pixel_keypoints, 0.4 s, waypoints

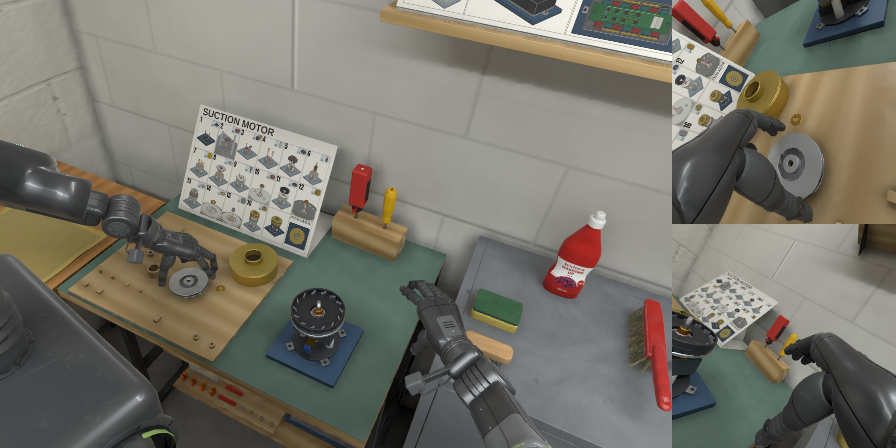R 146 184 911, -28 18 94, -11 -98 15, 96, tips 15 -12 123, 21 106 124, 4 106 125, -13 107 122, -28 104 102. L -350 126 1106, -7 77 64, -94 16 -30, 96, tips 15 11 123, 23 -104 125, 6 -105 125, -10 -40 66, -21 -39 59. Base. Camera 868, 7 -76 -64

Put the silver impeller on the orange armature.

R603640500t500500500r500500500 L346527507327590507378575507i500498500m500500500r500500500l500500500 B500500500
